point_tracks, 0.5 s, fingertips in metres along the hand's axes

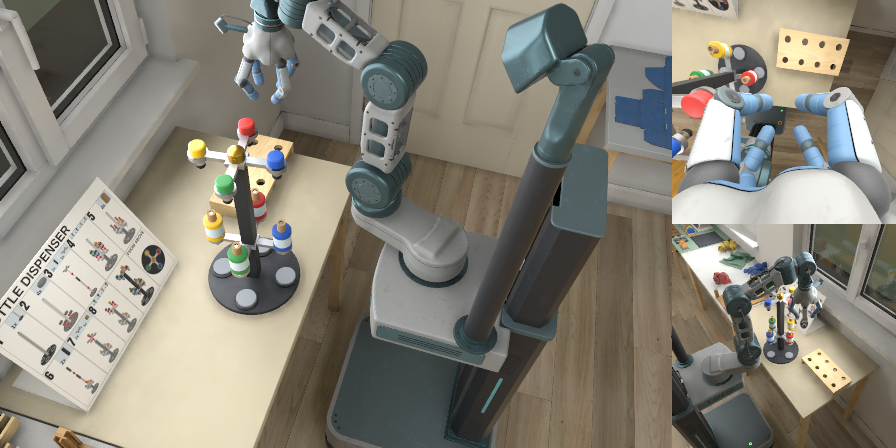R -146 -293 1293, -11 60 79, 80 -41 43, 47, tips 0 -33 157, 33 0 157, 0 33 157, -32 0 157. Base. Camera 1281, 2 -62 -78
0: (268.1, 39.5, 1.198)
1: (253.3, 91.7, 1.278)
2: (280.0, 81.8, 1.307)
3 thumb: (0.000, -0.033, 0.157)
4 index: (0.033, 0.000, 0.157)
5 middle: (0.000, 0.033, 0.157)
6 ring: (-0.032, 0.000, 0.157)
base: (0.000, 0.000, 0.000)

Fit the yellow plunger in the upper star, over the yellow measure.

0: (271.6, 39.7, 1.203)
1: (256.8, 91.6, 1.284)
2: (283.3, 81.7, 1.312)
4 index: (0.034, 0.000, 0.157)
6 ring: (-0.033, 0.000, 0.157)
